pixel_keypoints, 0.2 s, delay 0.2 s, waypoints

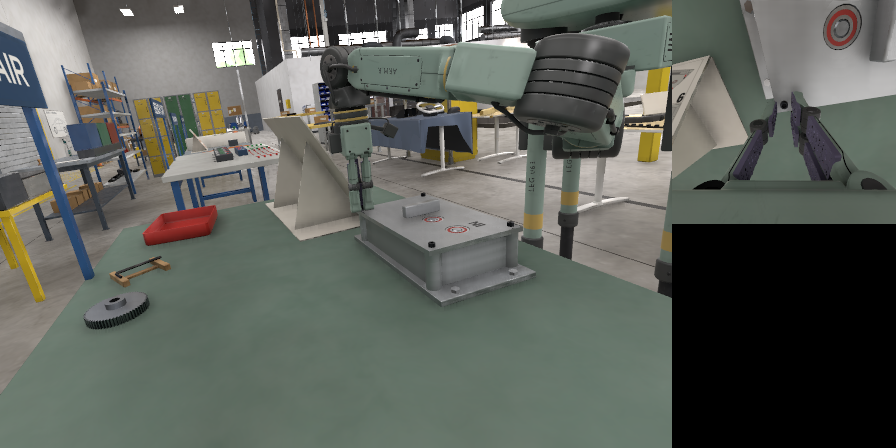R 48 -47 737, 13 94 31, 15 29 -95, 18. Base. Camera 1139, -12 -94 -30

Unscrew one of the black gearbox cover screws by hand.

R516372503525461490521464516 B500500500
